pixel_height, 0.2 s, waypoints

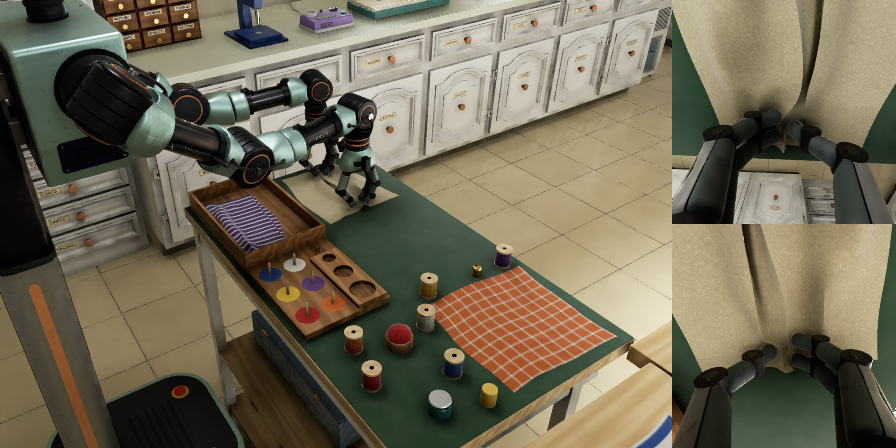R 35 812 1310, 1 100 1, 85 -1 53, 15, tips 0 -16 143, 12 16 145, -12 15 144. L -62 812 1461, 1 100 1, -84 1 -54, 5, tips 0 11 143, 12 -11 144, -12 -11 144. Base. Camera 827, -1 56 83, 100 2 0

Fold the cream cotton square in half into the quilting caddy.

R357200010500500501505t500497501i500502502m500503502 L319171010500500501509t500505502i500496502m500496502 B500500500
